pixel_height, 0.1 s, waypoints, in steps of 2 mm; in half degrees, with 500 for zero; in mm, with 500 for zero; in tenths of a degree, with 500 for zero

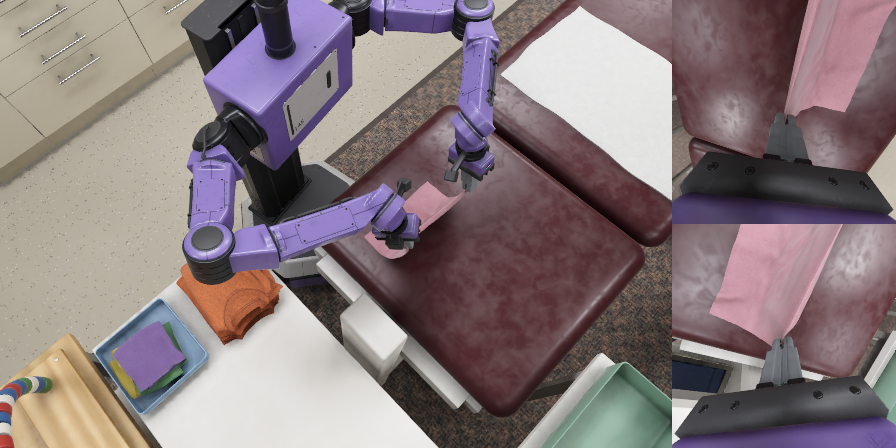R 127 1093 425, 33 94 2, 93 -33 -18, 3. L 286 1092 572, 16 97 -17, -67 23 71, 3. Base. Camera 2024, -3 92 40, 100 4 0

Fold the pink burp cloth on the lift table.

R416254452497500497503 L477197453497500497503 B500500500
